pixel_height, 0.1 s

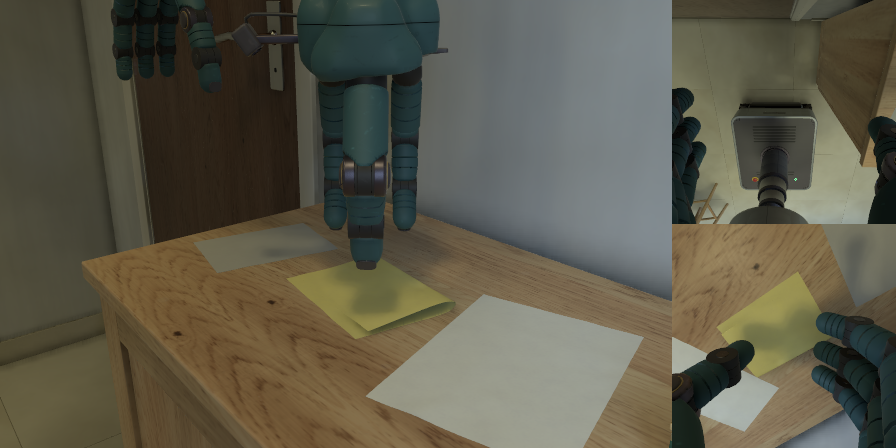R 28 205 586, 0 100 -1, 8 1 100, 72, tips 0 -51 232, 37 49 234, 0 49 234, -37 49 234. L -249 93 985, 0 100 0, 61 0 -80, 202, tips 0 120 232, 37 -117 234, 0 -117 234, -37 -117 234. Camera 279, -1 34 94, 100 2 0

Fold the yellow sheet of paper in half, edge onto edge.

R366217076500468500501t500499500i500500500m500500500r500500500 L173067186500500500500
